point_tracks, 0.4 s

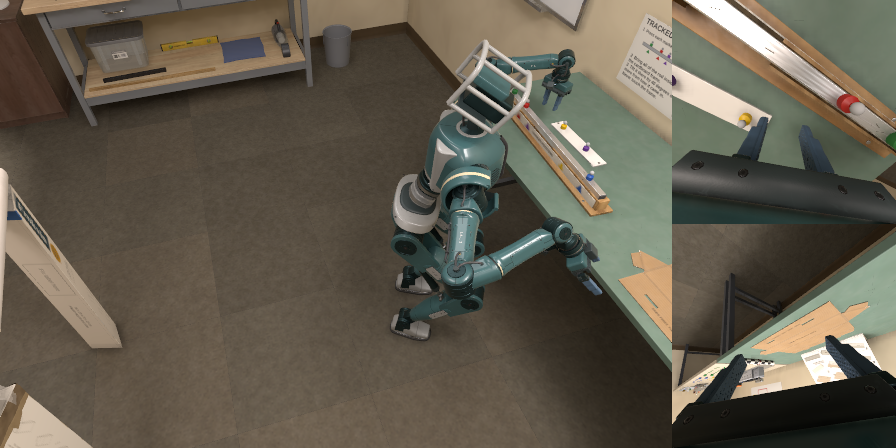R 746 144 1360, 70 62 36, 30 -71 63, 110. L 913 -509 2017, 3 67 74, -55 -61 57, 44. Base. Camera 2086, -3 -67 -74
0: (572.9, 248.3, 1.317)
1: (595.6, 291.4, 1.319)
2: (593.5, 256.1, 1.401)
10: (558.3, 78.5, 1.928)
11: (543.2, 100.2, 2.035)
12: (555.4, 107.2, 1.999)
base: (0.000, 0.000, 0.000)

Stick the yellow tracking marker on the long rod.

0: (572.9, 248.3, 1.317)
1: (595.6, 291.4, 1.319)
2: (593.5, 256.0, 1.401)
10: (573.5, 88.3, 1.929)
11: (557.8, 109.7, 2.036)
12: (570.4, 116.7, 2.000)
